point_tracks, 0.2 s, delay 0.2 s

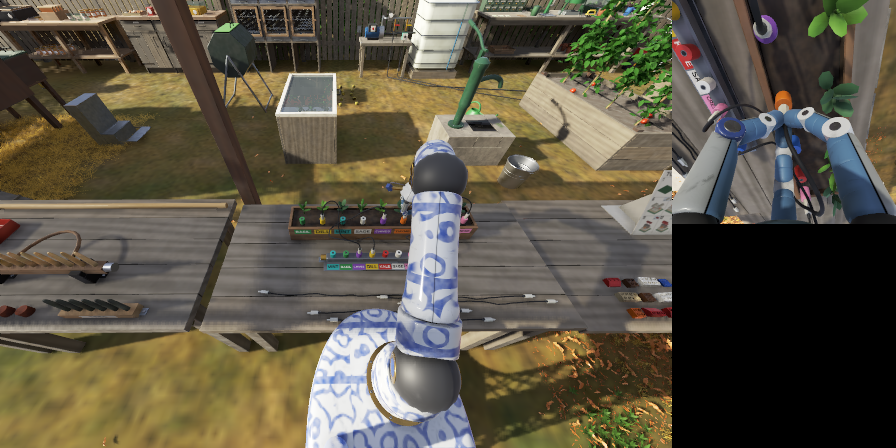R 283 -50 900, 0 61 79, 66 -59 46, 2, tips 0 -8 146, 8 4 145, -9 5 146. Base. Head 0 51. Camera 826, 0 -63 -78
0: (413.7, 188.6, 0.805)
1: (404.1, 212.1, 0.895)
2: (407.0, 209.0, 0.905)
3: (0.000, -0.008, 0.146)
4: (0.008, 0.004, 0.145)
5: (-0.009, 0.005, 0.146)
base: (0.000, 0.000, 0.000)
head: (-0.005, 0.893)

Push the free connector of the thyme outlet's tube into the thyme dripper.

0: (412.3, 191.7, 0.817)
1: (403.1, 214.6, 0.907)
2: (405.6, 211.8, 0.916)
3: (0.000, 0.002, 0.141)
4: (-0.005, -0.003, 0.138)
5: (0.004, -0.003, 0.138)
head: (-0.004, 0.893)
